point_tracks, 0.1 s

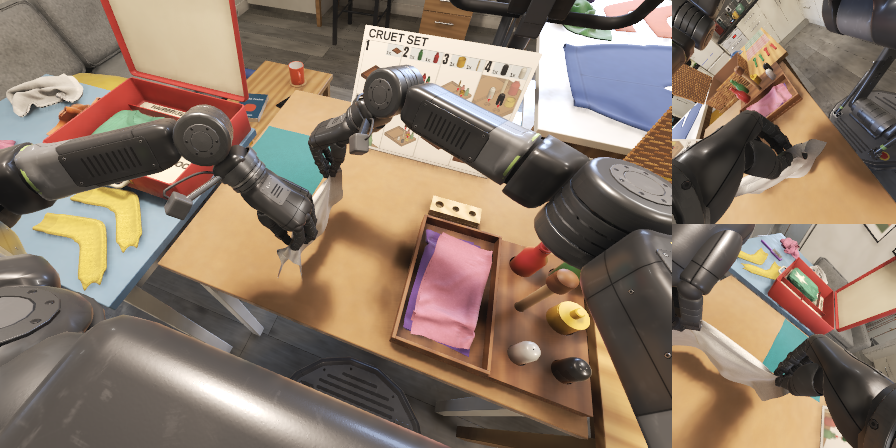R -13 -112 615, 1 55 83, -93 -30 22, 0, tips 14 42 125, 22 52 126, 3 50 127, -13 47 122, -28 49 109. L -81 31 523, 1 55 83, -93 -30 21, 0, tips 15 -41 123, 21 -55 125, 4 -57 124, -13 -52 121, -28 -54 109. Base. Head 20 54. Camera 608, -1 -55 -84
0: (326.7, 122.5, 0.515)
1: (333.1, 171.5, 0.613)
2: (324.4, 169.0, 0.617)
3: (0.014, 0.042, 0.125)
4: (0.022, 0.052, 0.126)
5: (0.003, 0.050, 0.127)
6: (-0.013, 0.047, 0.122)
7: (-0.028, 0.049, 0.109)
10: (278.3, 198.4, 0.424)
11: (285.0, 238.3, 0.526)
12: (295.0, 241.8, 0.521)
13: (0.015, -0.041, 0.123)
14: (0.021, -0.055, 0.125)
15: (0.004, -0.057, 0.124)
16: (-0.013, -0.052, 0.121)
17: (-0.028, -0.054, 0.109)
base: (0.000, 0.000, 0.000)
head: (0.351, 0.948)

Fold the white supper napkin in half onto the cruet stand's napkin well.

0: (326.1, 128.7, 0.526)
1: (332.4, 175.7, 0.624)
2: (323.8, 173.2, 0.628)
3: (0.018, 0.065, 0.116)
4: (0.020, 0.039, 0.121)
5: (0.005, 0.041, 0.123)
7: (-0.027, 0.049, 0.109)
10: (280.0, 203.7, 0.435)
11: (286.2, 241.8, 0.537)
12: (296.0, 245.2, 0.532)
13: (0.016, -0.046, 0.121)
14: (0.021, -0.052, 0.124)
15: (0.004, -0.056, 0.124)
16: (-0.013, -0.051, 0.121)
head: (0.348, 0.948)
